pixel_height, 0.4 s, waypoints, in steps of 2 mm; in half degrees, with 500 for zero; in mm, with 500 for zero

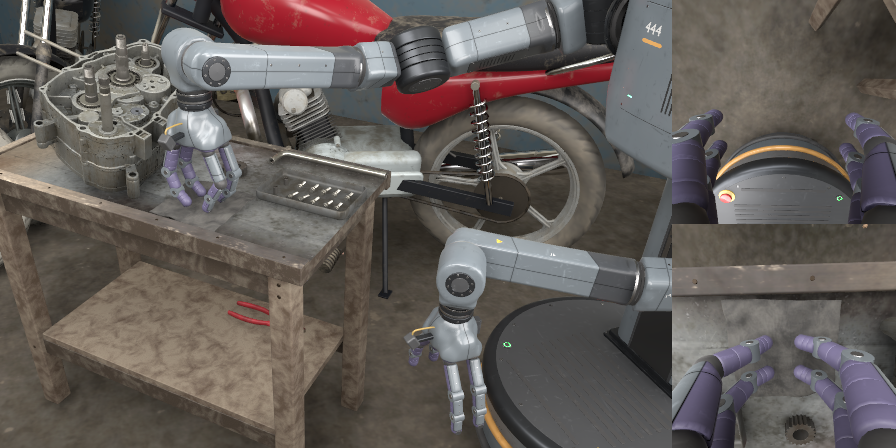R -237 570 1038, -1 100 0, -90 0 43, 27, tips 22 -23 176, 22 23 176, -22 22 176, -22 -23 175. L 220 872 857, 0 100 0, -33 0 94, 151, tips 22 88 176, 22 -88 176, -22 -88 176, -22 88 176. Camera 1248, 1 52 86, 100 -2 0

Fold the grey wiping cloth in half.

R203198336500500500490t500505500i500495500m500495500r500504500 L443387188
